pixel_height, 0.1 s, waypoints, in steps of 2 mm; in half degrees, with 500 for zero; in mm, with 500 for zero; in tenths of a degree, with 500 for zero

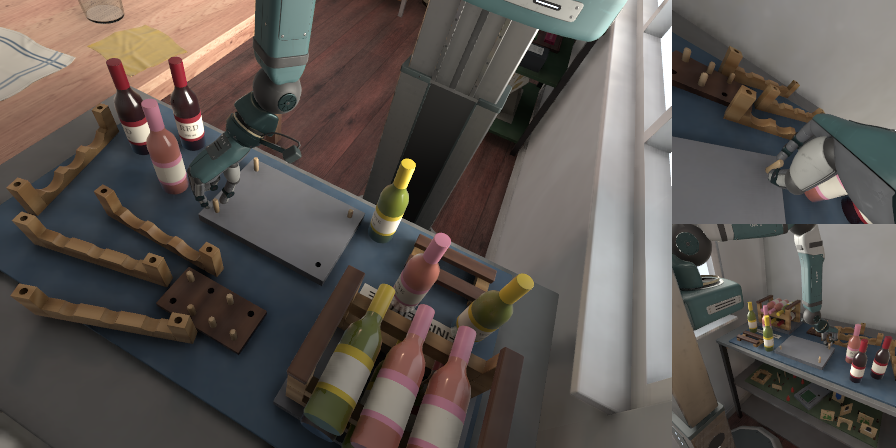R -149 566 441, -7 100 -4, -86 -8 -51, 4, tips 15 32 124, 16 61 125, 7 42 71. Base. Camera 1427, 11 81 58, 99 -13 0

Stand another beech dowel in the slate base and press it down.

R215200431501500499501t500500500i500499500m500500502 B500500500
